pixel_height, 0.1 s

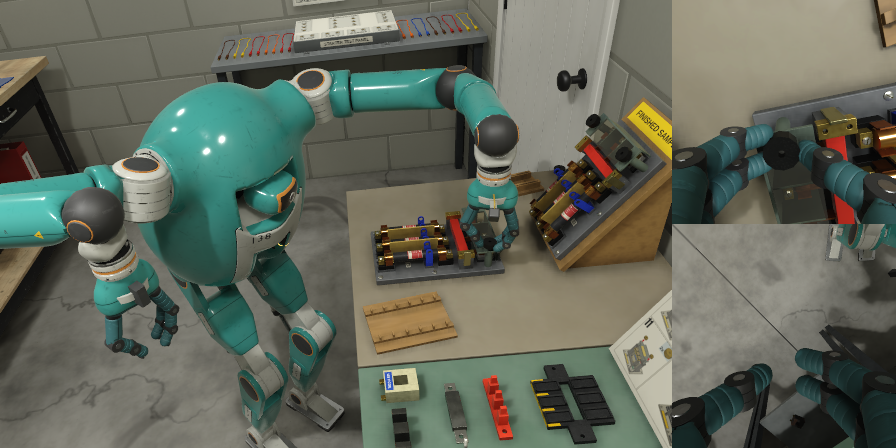R -347 600 565, 0 100 0, 63 0 78, 17, tips 0 -17 145, 12 16 146, -12 16 147. L 229 698 854, 0 100 0, -97 0 24, 16, tips 0 17 145, 12 -16 146, -12 -15 146. Base. Camera 772, -6 59 81, 99 11 0

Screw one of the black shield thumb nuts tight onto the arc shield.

R149340173500500500499t500501500i500499500m500499500 L488240074500527501485t500486494i500511497m500510496 B500500500
